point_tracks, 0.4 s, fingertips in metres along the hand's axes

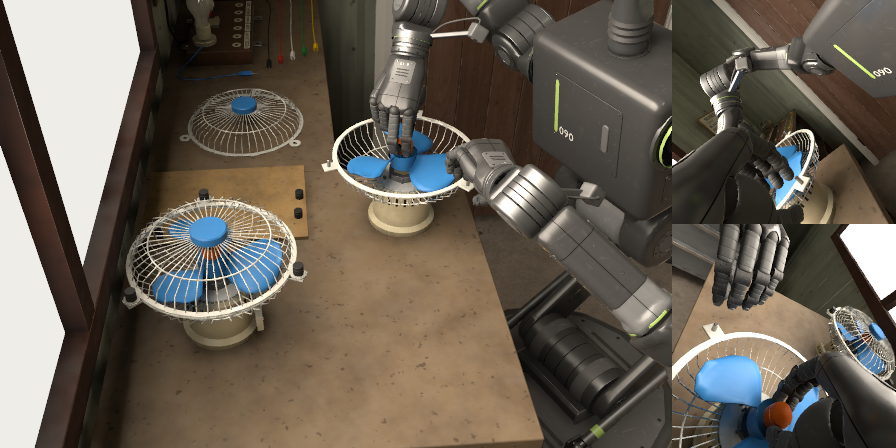R 113 -135 1281, 1 77 64, -34 60 -72, 20, tips 15 30 124, 23 66 125, 6 65 125, -10 42 56, -22 42 51. L 213 -57 1172, -16 35 92, 8 94 -34, 25, tips 15 -27 125, 21 -67 125, 5 -66 126, -12 -68 121, -27 -69 109. Base. Camera 1698, -1 -77 -64
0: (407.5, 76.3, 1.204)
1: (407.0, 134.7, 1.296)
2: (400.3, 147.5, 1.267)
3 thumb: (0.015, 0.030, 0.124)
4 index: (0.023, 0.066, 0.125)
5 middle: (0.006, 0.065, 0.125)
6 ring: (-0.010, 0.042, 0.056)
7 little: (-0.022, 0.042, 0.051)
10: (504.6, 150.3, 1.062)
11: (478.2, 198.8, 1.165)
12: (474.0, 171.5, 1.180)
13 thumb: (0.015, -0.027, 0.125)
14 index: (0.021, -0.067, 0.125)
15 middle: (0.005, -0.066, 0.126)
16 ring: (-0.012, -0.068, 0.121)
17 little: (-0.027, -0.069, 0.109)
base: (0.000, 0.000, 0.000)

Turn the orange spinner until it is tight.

0: (407.1, 76.1, 1.203)
1: (410.0, 138.8, 1.285)
2: (396.8, 142.9, 1.276)
3 thumb: (0.017, 0.039, 0.122)
4 index: (0.023, 0.060, 0.123)
5 middle: (0.006, 0.063, 0.124)
6 ring: (-0.010, 0.043, 0.056)
7 little: (-0.021, 0.041, 0.051)
10: (504.0, 150.4, 1.062)
11: (477.7, 199.0, 1.165)
12: (473.4, 171.6, 1.180)
14 index: (0.021, -0.067, 0.126)
16 ring: (-0.013, -0.067, 0.121)
17 little: (-0.028, -0.069, 0.109)
